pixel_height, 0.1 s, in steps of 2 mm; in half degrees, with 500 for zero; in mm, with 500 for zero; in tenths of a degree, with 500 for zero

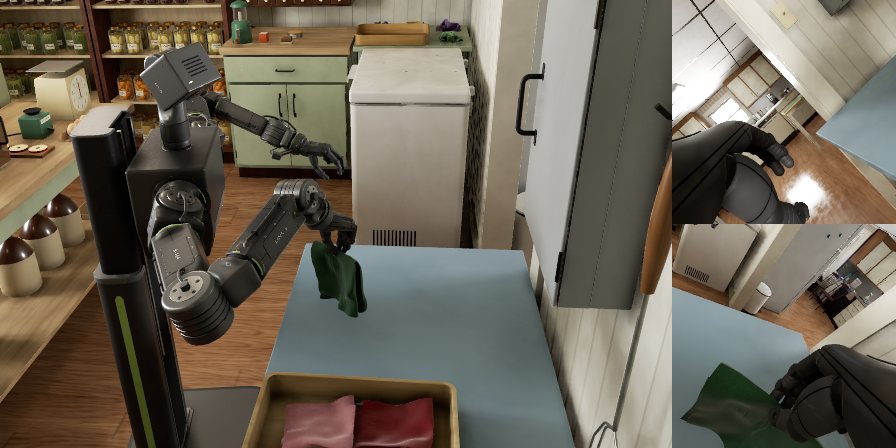R -17 699 1190, 5 100 5, 73 -7 68, 1, tips 13 33 103, 20 47 105, 5 47 104, -9 36 47, -18 35 43. L -31 749 1707, 48 87 -14, -83 50 24, 34, tips 12 -16 104, 20 -62 106, 5 -63 105, -8 -34 55, -18 -33 50. Base. Camera 1675, -1 47 88, 100 3 0

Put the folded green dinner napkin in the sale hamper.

R336260491499521502499t501507498i500496499m500495498r500500500l501499501 L332173463500500500501t500500500i500499500m500500500r500500500l501501500 B500500500
